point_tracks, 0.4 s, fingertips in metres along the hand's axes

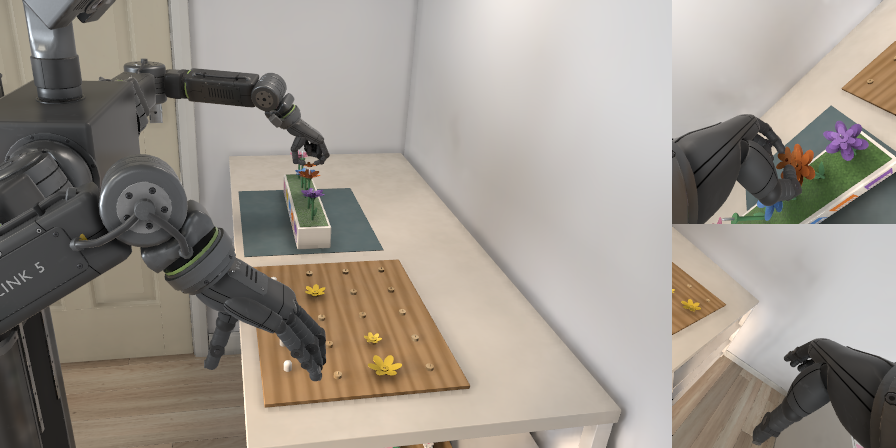R -72 133 594, -4 90 42, 100 0 9, 81, tips 13 -10 103, 18 89 104, 3 90 105, -11 90 102, -24 88 86. L -64 -140 1458, -5 91 42, -98 3 -18, 11, tips 15 -23 90, 15 -54 92, 5 -37 55, -8 -35 50, -18 -34 45. Base. Camera 661, 4 -91 -42
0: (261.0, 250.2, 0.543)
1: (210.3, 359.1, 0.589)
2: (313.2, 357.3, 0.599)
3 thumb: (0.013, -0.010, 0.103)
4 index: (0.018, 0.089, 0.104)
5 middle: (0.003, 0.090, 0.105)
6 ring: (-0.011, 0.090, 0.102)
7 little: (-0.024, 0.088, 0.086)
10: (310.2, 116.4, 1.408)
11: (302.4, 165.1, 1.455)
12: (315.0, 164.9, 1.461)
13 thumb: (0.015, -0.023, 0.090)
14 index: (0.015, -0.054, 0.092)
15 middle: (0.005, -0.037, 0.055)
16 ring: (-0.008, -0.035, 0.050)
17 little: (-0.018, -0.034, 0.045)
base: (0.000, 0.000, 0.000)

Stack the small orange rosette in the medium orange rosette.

0: (260.7, 250.1, 0.543)
1: (210.0, 359.1, 0.589)
2: (312.9, 357.2, 0.599)
10: (310.0, 120.4, 1.411)
11: (304.4, 168.9, 1.460)
12: (312.6, 168.7, 1.464)
13 thumb: (0.015, -0.025, 0.089)
14 index: (0.016, -0.050, 0.090)
15 middle: (0.005, -0.038, 0.055)
16 ring: (-0.009, -0.034, 0.051)
